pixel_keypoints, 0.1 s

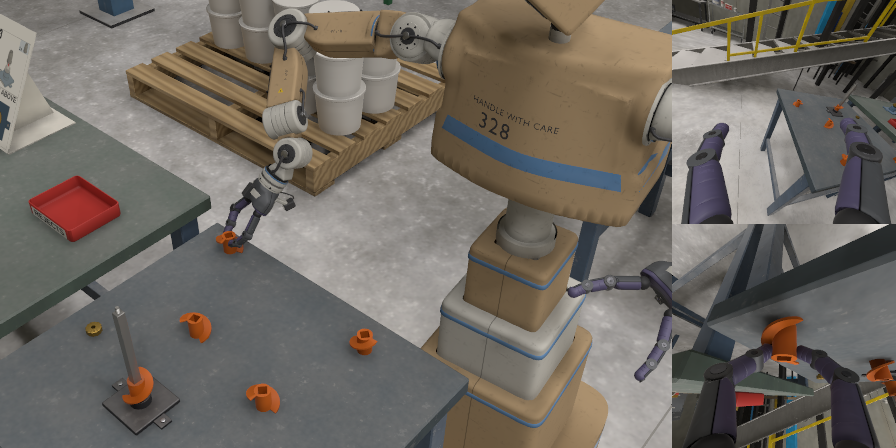R -229 26 1744, -59 74 32, 35 59 -73, 23, tips 0 -20 145, 0 20 145. L 399 156 1168, -85 51 -15, -53 -76 37, 126, tips 0 75 146, 0 -74 147. Base. Camera 1162, -1 -77 -63

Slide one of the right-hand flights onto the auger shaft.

R425451498393507495396518501t500521491i500470487 L834593500738598500804720500
